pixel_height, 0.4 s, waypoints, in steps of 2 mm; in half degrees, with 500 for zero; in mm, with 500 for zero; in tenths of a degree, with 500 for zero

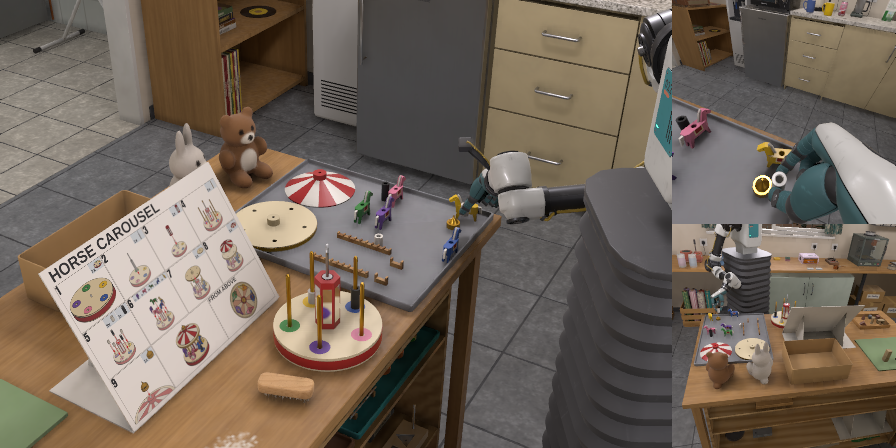R 278 985 1621, -45 87 22, 44 0 90, 5, tips 15 31 124, 16 59 126, 7 44 68, -10 40 60, -21 40 54. Base. Camera 1860, 0 54 84, 100 0 0

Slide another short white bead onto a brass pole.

R446176475500469500495t501509498i501490497m500500495r499502496l500501497 B500500500
